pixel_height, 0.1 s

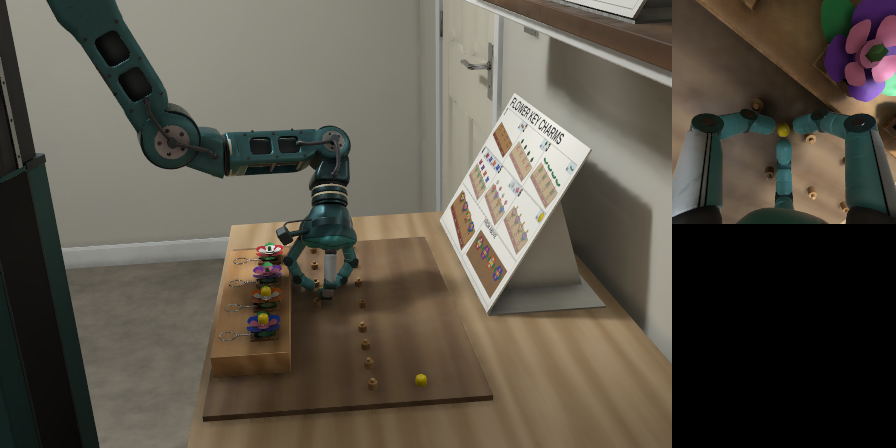R -55 579 1188, -15 99 -1, -17 -2 98, 24, tips 0 -20 137, 18 10 137, -17 10 136. Base. Camera 592, -2 36 93, 100 5 0

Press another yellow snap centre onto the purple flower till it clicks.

R320294009500500500499t500500500i500500500m500500500
